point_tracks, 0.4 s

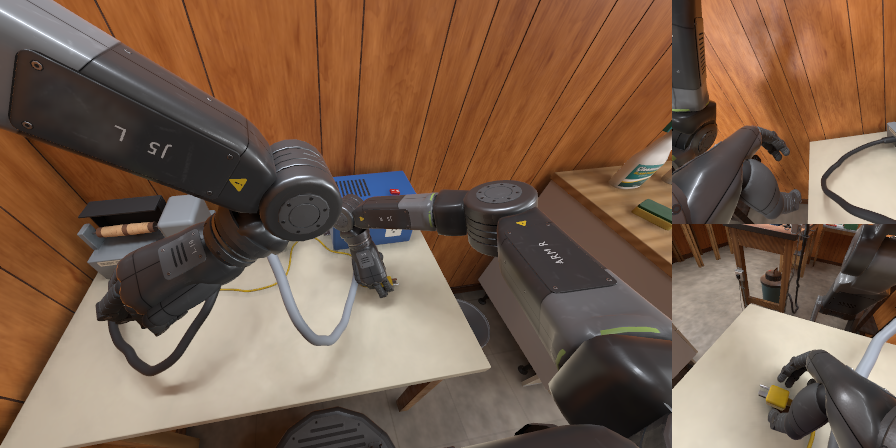R 131 145 697, 41 46 79, 12 83 -54, 39, tips 15 20 124, 24 74 125, 6 74 125, -10 40 66, -22 39 60. L -203 87 317, -40 57 72, 79 -18 59, 50, tips 15 -14 124, 24 -79 125, 6 -80 125, -10 -40 66, -22 -39 60. Base. Head -9 46. Camera 1463, 0 -69 -72
0: (370.4, 261.8, 0.602)
1: (381.3, 266.7, 0.713)
2: (386.1, 287.6, 0.681)
3: (0.015, 0.020, 0.124)
4: (0.024, 0.074, 0.125)
5: (0.006, 0.074, 0.125)
6: (-0.010, 0.040, 0.066)
7: (-0.022, 0.039, 0.060)
10: (161.2, 244.4, 0.230)
11: (200.3, 284.8, 0.337)
12: (133.4, 304.6, 0.296)
13: (0.015, -0.014, 0.124)
14: (0.024, -0.079, 0.125)
15: (0.006, -0.080, 0.125)
16: (-0.010, -0.040, 0.066)
17: (-0.022, -0.039, 0.060)
base: (0.000, 0.000, 0.000)
head: (-0.159, 0.800)

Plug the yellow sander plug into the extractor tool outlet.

0: (369.3, 266.8, 0.616)
1: (381.0, 272.9, 0.723)
2: (384.8, 289.1, 0.698)
3: (0.015, 0.025, 0.124)
4: (0.024, 0.066, 0.125)
5: (0.006, 0.066, 0.125)
6: (-0.010, 0.041, 0.066)
7: (-0.021, 0.039, 0.059)
10: (161.0, 244.4, 0.230)
11: (200.3, 284.8, 0.337)
12: (133.1, 304.7, 0.296)
13: (0.015, -0.015, 0.124)
15: (0.007, -0.080, 0.125)
16: (-0.010, -0.041, 0.065)
17: (-0.021, -0.039, 0.059)
base: (0.000, 0.000, -0.001)
